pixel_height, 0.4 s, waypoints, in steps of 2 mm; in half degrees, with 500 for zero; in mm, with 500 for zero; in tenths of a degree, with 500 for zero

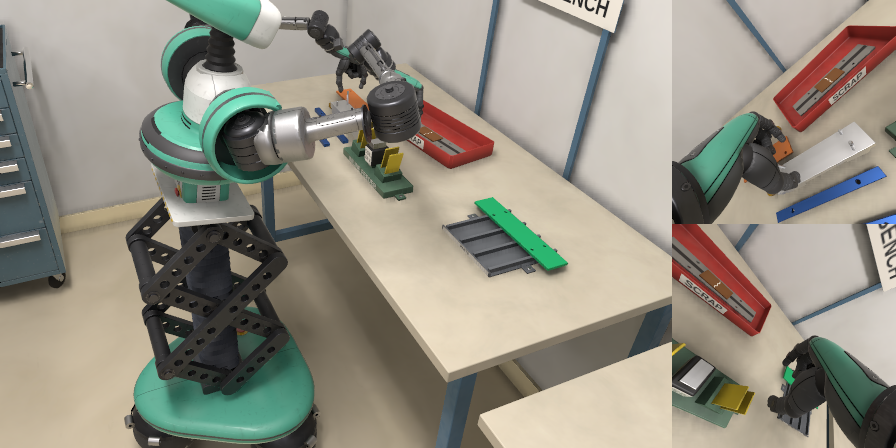R 197 703 1445, 14 96 -25, 91 -3 40, 34, tips 15 13 125, 15 80 125, 6 44 74, -10 40 66, -21 39 59. L 66 768 1795, 0 100 0, -92 0 -40, 34, tips 15 -13 125, 15 -80 125, 6 -44 74, -10 -40 66, -21 -40 60. Base. Camera 1750, 1 58 81, 100 -2 0

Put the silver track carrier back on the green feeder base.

R442133528511500506501t499501500i500500500m500500500l501500500 L352104463501500500501t500501500i500500500m500500499r500500500l500500500 B500500500
